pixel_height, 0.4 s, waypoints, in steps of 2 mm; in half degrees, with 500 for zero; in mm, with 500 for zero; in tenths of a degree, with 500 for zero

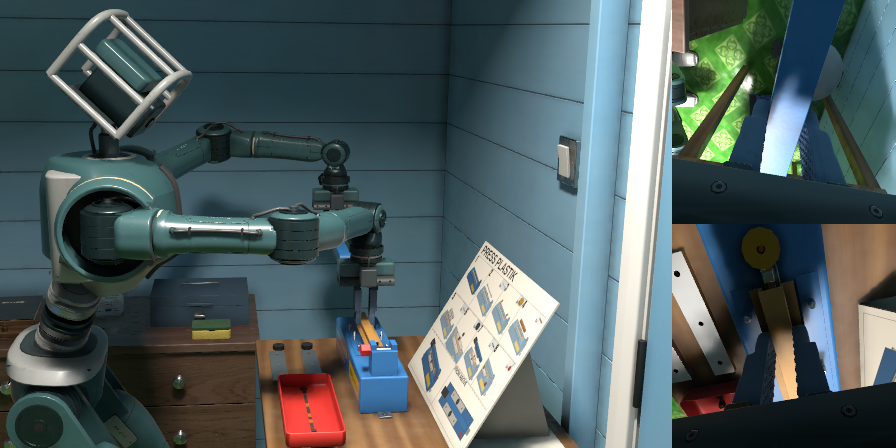R 67 574 1764, 0 100 0, 99 0 12, 16. L 5 505 2187, 0 100 -1, 99 0 12, 25. Base. Camera 1477, 0 21 98, 100 -2 0

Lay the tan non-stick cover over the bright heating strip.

R364321448500500500484 L334236487500500500475 B500500500
